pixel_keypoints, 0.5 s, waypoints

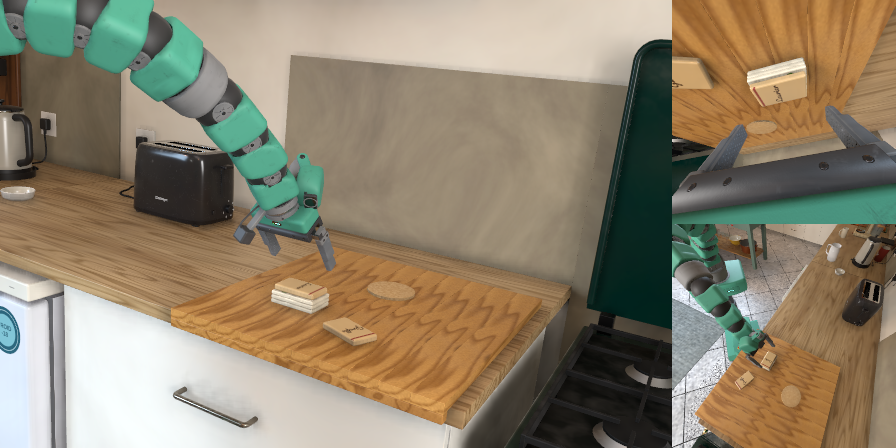R -62 56 1193, 24 69 68, -85 -20 49, 110. Camera 1387, 9 -97 -25

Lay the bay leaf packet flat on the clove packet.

R445518518494597518435572516
